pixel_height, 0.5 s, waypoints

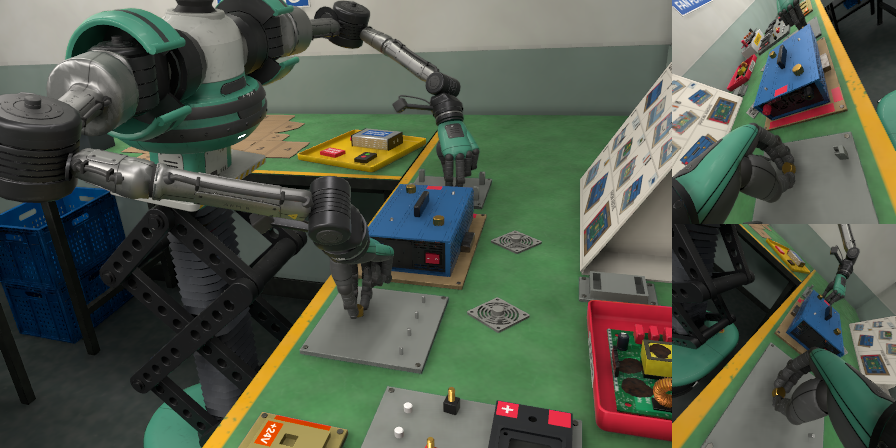R -10 459 734, 0 100 0, 33 0 95, 9, tips 15 35 124, 24 58 125, 6 59 125, -10 41 57, -21 41 52. L 210 464 1190, 1 100 2, -10 -1 99, 9, tips 14 -34 124, 24 -58 125, 6 -58 125, -10 -41 57, -21 -40 52. Base. Camera 492, -3 41 91, 100 8 0

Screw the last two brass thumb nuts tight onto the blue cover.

R357242118500462500491t503524490i498488495m500488494r499501499l500500500 L449163080499458500491t503477491i497514495m500510495r499498498l500499499 B500500500
